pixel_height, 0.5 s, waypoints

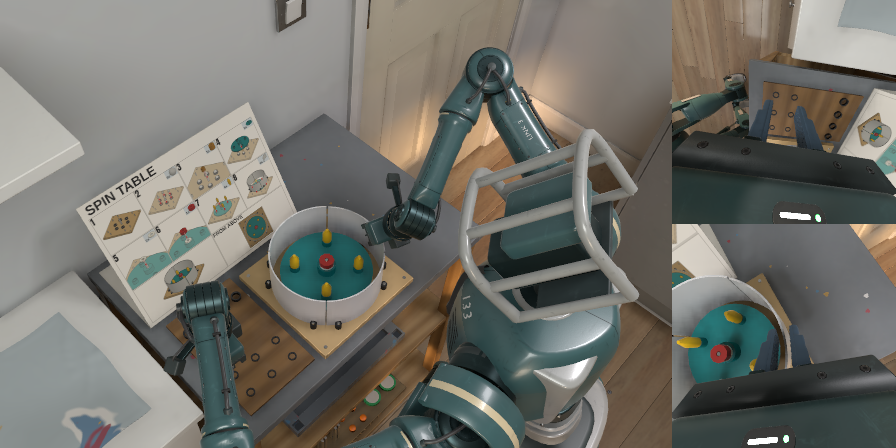R 111 1166 875, -26 82 51, 89 0 45, 17. L -179 1116 536, 0 100 0, -65 0 76, 31. Base. Camera 1282, 2 80 60, 100 -2 0

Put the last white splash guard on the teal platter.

R411195160474500487514 L220363167 B500500500
